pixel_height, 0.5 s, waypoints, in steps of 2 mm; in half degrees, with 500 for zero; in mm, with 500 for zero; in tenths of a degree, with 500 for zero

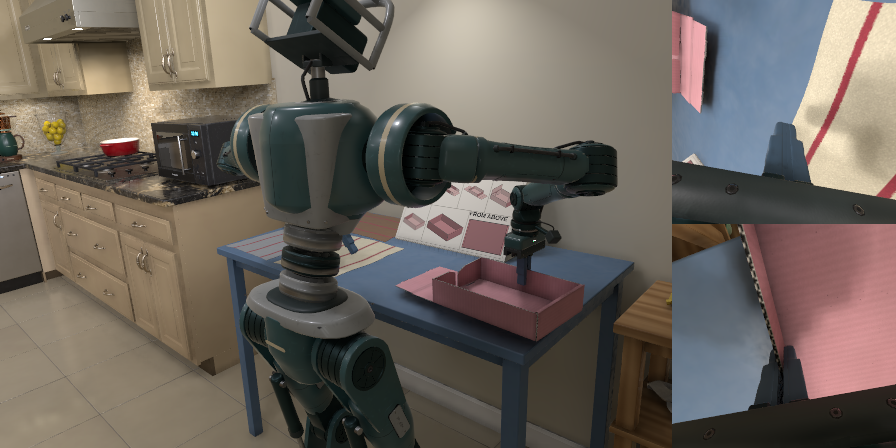R 433 517 1202, -1 100 0, -77 0 -64, 2. L 19 520 1517, 45 76 -47, -53 65 55, 0. Base. Camera 1374, -2 28 96, 100 7 0

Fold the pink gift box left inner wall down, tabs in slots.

R502269432502497502498 L352249427 B500500500
